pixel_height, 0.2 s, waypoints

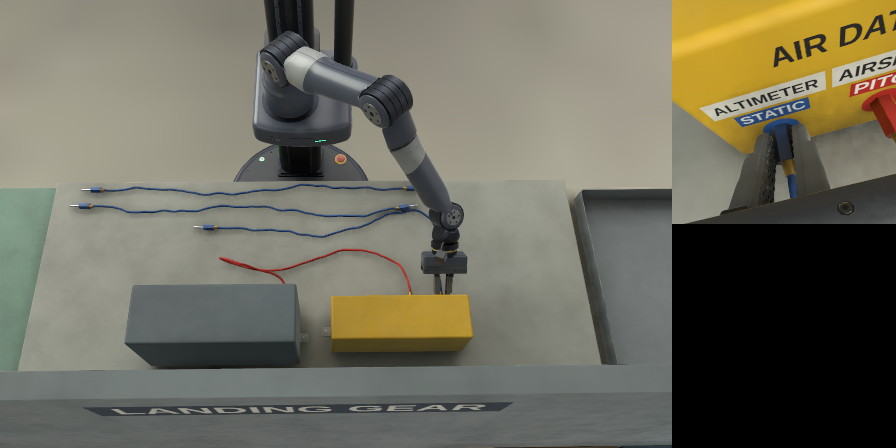R 292 1500 509, 0 63 -77, -100 -1 -1, 16. Base. Camera 1547, 1 90 43, 100 -1 0

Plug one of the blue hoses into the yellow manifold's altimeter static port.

R441297048499500500520 B500500500
